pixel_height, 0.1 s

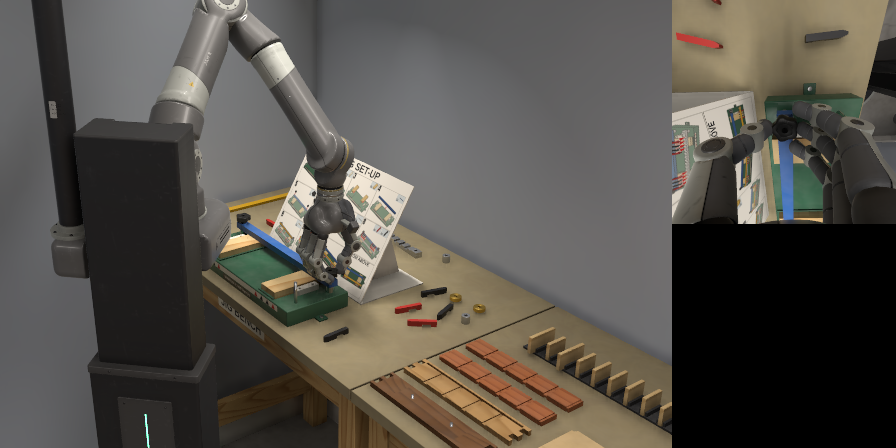R -8 954 1907, 0 100 0, -86 0 -51, 30, tips 0 -27 176, 30 19 176, 0 27 178, -30 19 176. Base. Camera 1053, 0 40 91, 100 0 0

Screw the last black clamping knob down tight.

R329267100500501500485t500508498i500500500m500489497r500500500 B500500500
